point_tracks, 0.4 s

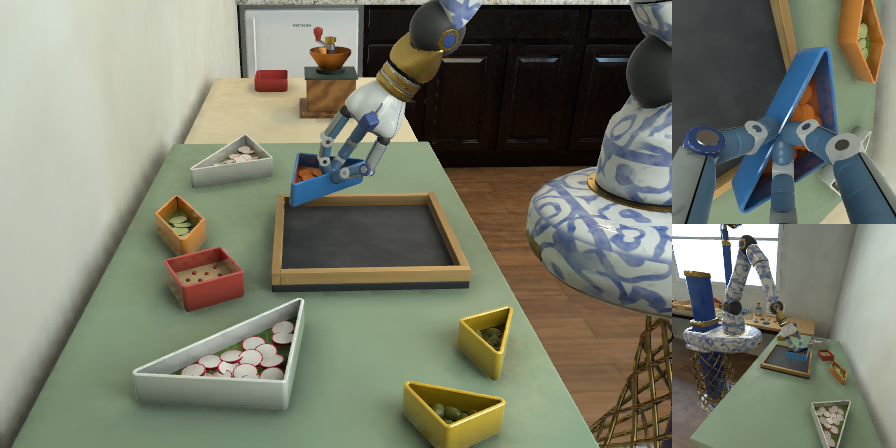R -6 -82 985, -57 72 40, -60 -69 40, 0, tips 0 -13 146, 4 3 146, -5 2 146. Base. Camera 459, 1 -90 -43
0: (378.7, 104.9, 0.937)
1: (335.2, 172.7, 0.981)
2: (327.2, 163.9, 0.989)
3: (0.000, -0.013, 0.146)
4: (0.004, 0.003, 0.146)
5: (-0.005, 0.002, 0.146)
base: (0.000, 0.000, 0.000)

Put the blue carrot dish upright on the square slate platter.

0: (363.1, 108.6, 0.976)
1: (336.1, 186.1, 1.003)
2: (310.5, 164.4, 1.028)
3: (0.000, 0.015, 0.127)
4: (-0.030, -0.017, 0.111)
5: (0.029, -0.017, 0.112)
